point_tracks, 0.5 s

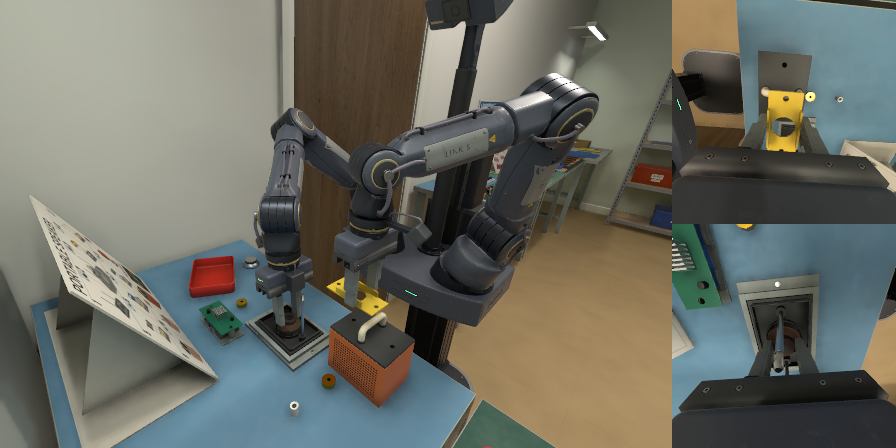R -102 194 667, 2 94 33, 71 -25 66, 31. L 45 121 554, -6 92 40, -71 24 -66, 46. Base. Camera 499, 6 -92 -40
0: (283.2, 263.1, 0.628)
1: (277.4, 319.3, 0.650)
2: (296.8, 308.8, 0.684)
10: (367.5, 229.7, 0.506)
11: (347.9, 298.8, 0.532)
12: (372.4, 284.3, 0.576)
base: (0.000, 0.000, 0.000)

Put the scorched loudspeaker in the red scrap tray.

0: (289.5, 238.4, 0.673)
1: (284.8, 291.3, 0.697)
2: (300.8, 283.7, 0.727)
10: (367.7, 229.6, 0.506)
11: (348.9, 298.2, 0.533)
12: (371.7, 284.7, 0.574)
